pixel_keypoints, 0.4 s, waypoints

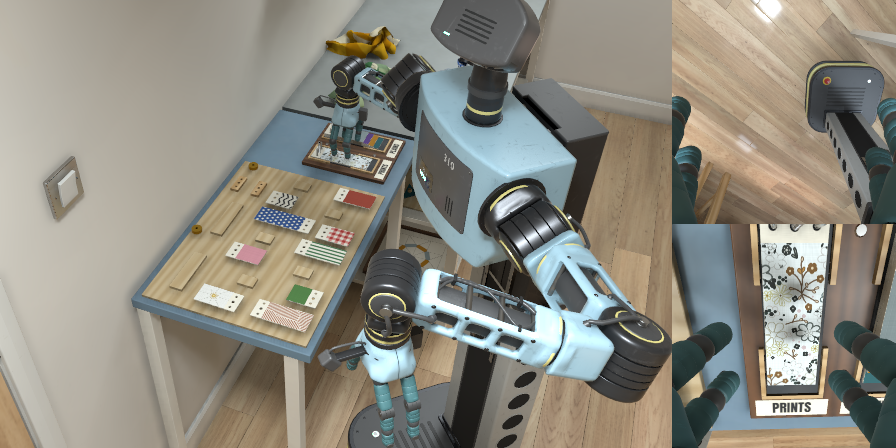R 27 -213 2044, -2 72 69, 35 -65 68, 63, tips 19 -40 131, 19 39 131, -19 39 131, -19 -39 131. L 63 237 1068, -1 74 67, -35 -63 69, 112, tips 19 66 131, 19 -66 131, -19 -66 131, -19 66 131. Base. Camera 1288, 2 -74 -67

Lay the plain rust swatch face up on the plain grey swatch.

R516380449509453448521421453t500500500i500500500 L549672500527701500563812500 B500500500
